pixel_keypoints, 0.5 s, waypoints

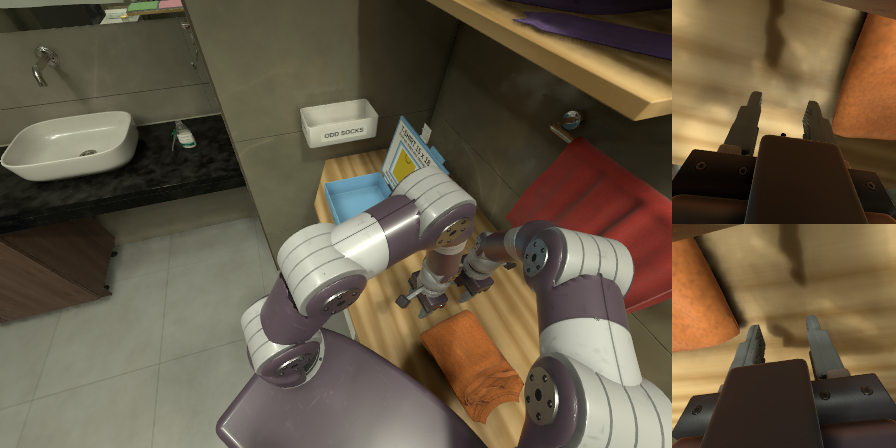R 357 192 795, 0 62 78, -33 -74 59, 47. L 231 226 767, 1 62 79, 34 74 -58, 47. Base. Head 35 52. Camera 1636, 0 -61 -79

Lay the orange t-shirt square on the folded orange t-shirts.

R641574466636625454621600457 L597606461596656448583628452 B500500500
